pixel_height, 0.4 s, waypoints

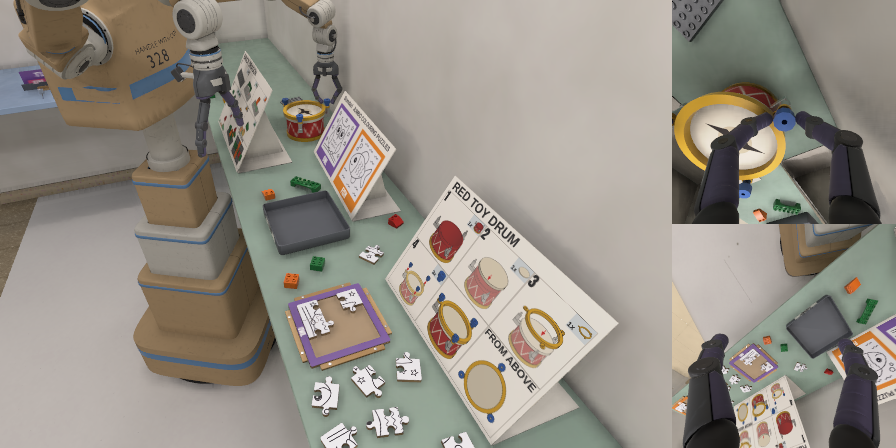R -255 427 845, 0 100 0, 36 0 93, 126, tips 0 -74 146, 0 74 147. L -46 649 1553, 0 100 0, 99 0 -14, 26, tips 0 21 146, 0 -21 147. Base. Camera 765, -1 63 78, 100 2 0

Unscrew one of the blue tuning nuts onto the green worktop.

R221133338t500500500i500500500 L326099116500494500481t500492497i500513496
